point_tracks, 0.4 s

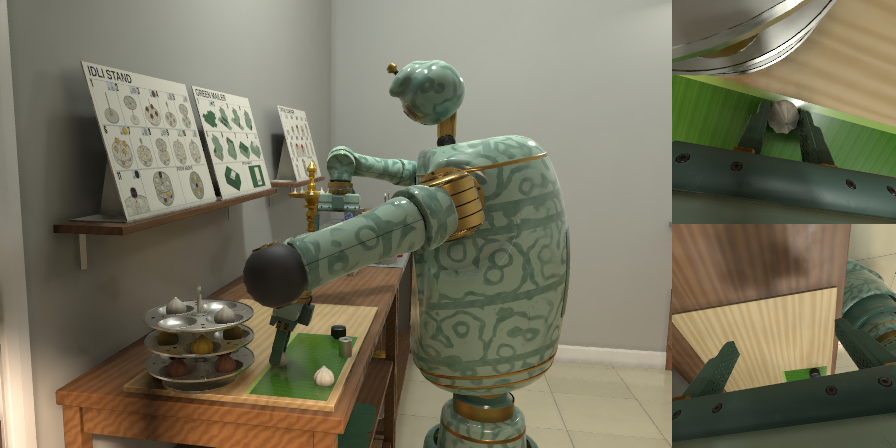R 6 39 1585, -4 100 -3, 99 3 -13, 110. L -115 257 1146, -26 95 17, 14 -14 98, 33. Base. Camera 448, 1 -99 -14
0: (338.9, 193.5, 1.589)
1: (313.8, 236.2, 1.593)
2: (360.8, 238.0, 1.577)
10: (292.1, 296.3, 1.126)
11: (280.3, 347.8, 1.172)
12: (274.0, 357.5, 1.120)
base: (0.000, 0.000, 0.000)

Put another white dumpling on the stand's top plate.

0: (338.9, 193.4, 1.589)
1: (313.9, 236.2, 1.593)
2: (360.8, 238.0, 1.577)
10: (291.9, 268.5, 1.119)
11: (280.0, 321.5, 1.165)
12: (273.7, 329.9, 1.113)
